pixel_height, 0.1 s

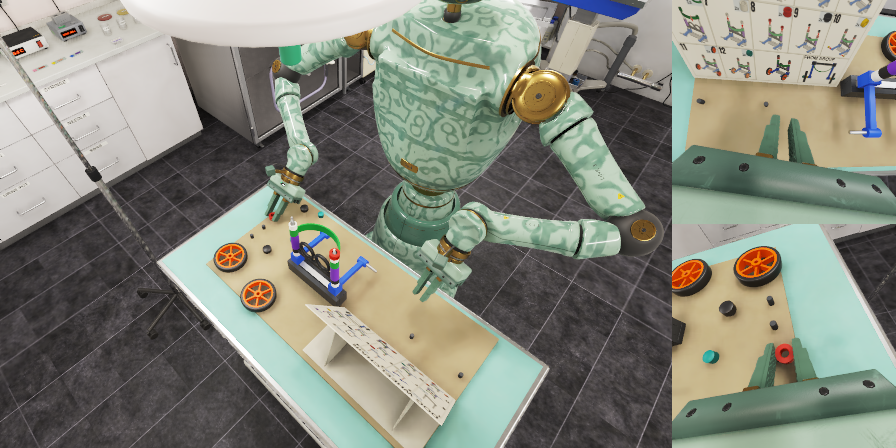R -220 935 780, -49 69 -53, -73 0 68, 23. L 183 828 445, -42 85 -32, -60 0 80, 14. Base. Camera 958, -2 78 62, 100 2 0

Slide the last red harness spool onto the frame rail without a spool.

R271211040500500500477 L421292129
